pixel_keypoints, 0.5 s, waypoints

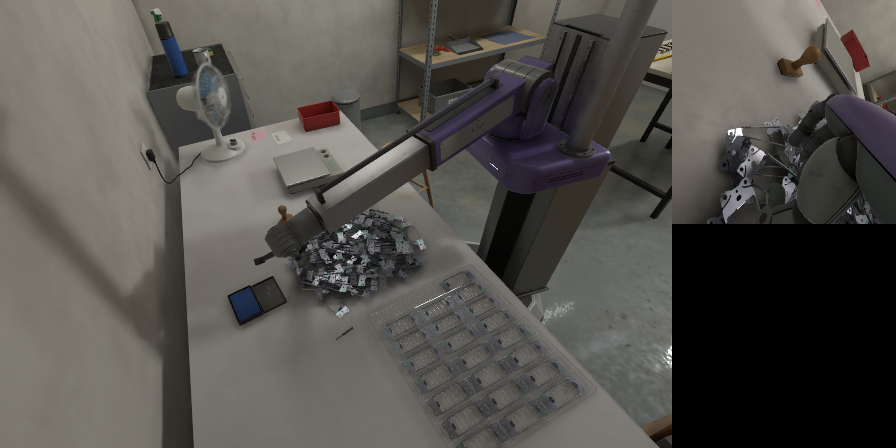R -111 98 1049, 30 63 71, -23 -68 70, 22, tips 16 19 106, 17 77 105, 6 36 87, -9 31 78, -18 32 70. Base. Camera 819, -9 -73 -68

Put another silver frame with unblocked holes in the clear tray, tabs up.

R451520522t500500500i500499500m500500500r500500500l501500500
